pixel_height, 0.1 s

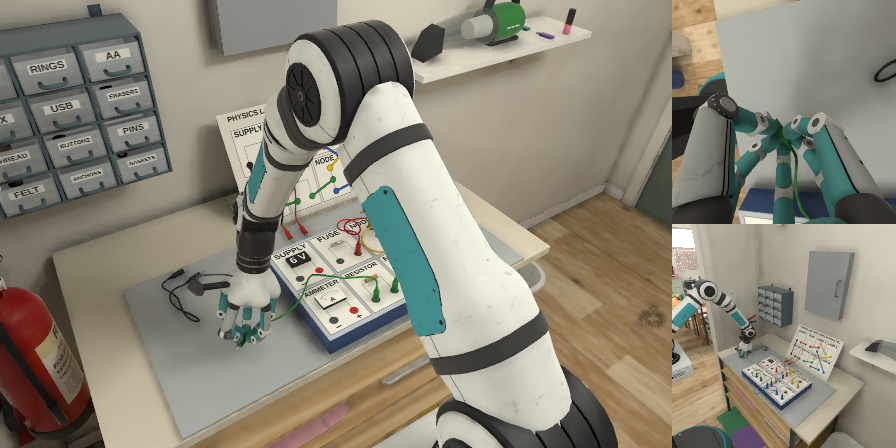R -160 751 587, -14 96 -26, 45 29 84, 17, tips 0 -26 133, 10 -3 140, 8 9 148, -7 9 148, -11 -4 140. Base. Camera 811, 1 63 77, 100 -1 0

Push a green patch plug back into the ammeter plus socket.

R246334060500500500485t500500500i490503494m492493495r505495496l510503494 B500500500
